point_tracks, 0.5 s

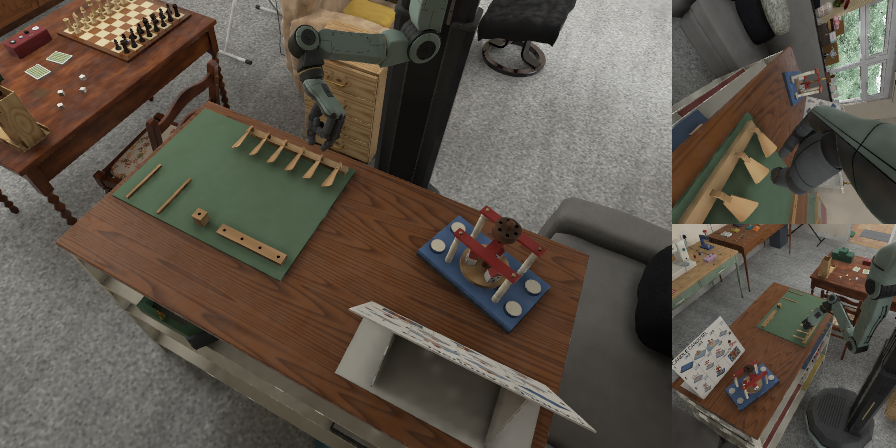R -48 -227 1197, -32 85 41, 83 46 -32, 8, tips 20 37 149, 21 75 150, 8 52 90, -13 48 80. Base. Camera 1851, 2 -57 -82
0: (331.4, 99.7, 1.148)
1: (313.5, 139.5, 1.202)
2: (321.8, 143.6, 1.193)
3: (0.020, 0.037, 0.149)
4: (0.021, 0.075, 0.150)
5: (0.008, 0.052, 0.090)
6: (-0.013, 0.048, 0.080)
base: (0.000, 0.000, 0.000)

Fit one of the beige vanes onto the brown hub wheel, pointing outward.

0: (312.8, 99.6, 1.208)
1: (297.4, 138.7, 1.256)
2: (305.8, 142.0, 1.249)
3: (0.020, 0.037, 0.148)
5: (0.007, 0.053, 0.089)
